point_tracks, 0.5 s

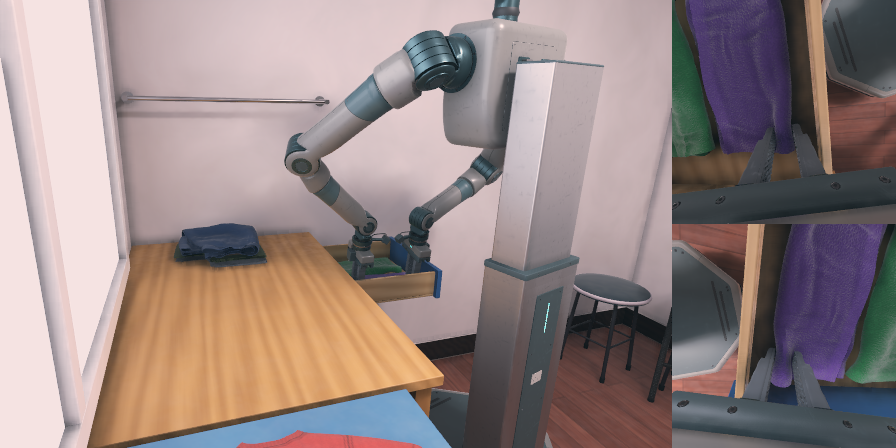R 278 214 1671, -8 90 43, -32 -43 84, 29. L 73 228 1600, -8 90 43, 33 43 -84, 29. Base. Camera 1335, 3 -96 -28
0: (414.5, 252.2, 1.619)
1: (412.6, 283.7, 1.650)
2: (406.5, 276.7, 1.691)
10: (359.0, 257.7, 1.548)
11: (358.0, 290.5, 1.579)
12: (353.1, 283.0, 1.620)
base: (0.000, 0.000, 0.000)

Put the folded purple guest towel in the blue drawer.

0: (413.5, 250.1, 1.624)
1: (414.3, 283.1, 1.638)
2: (407.9, 277.9, 1.681)
10: (358.0, 255.6, 1.554)
11: (359.3, 290.0, 1.567)
12: (354.1, 284.4, 1.611)
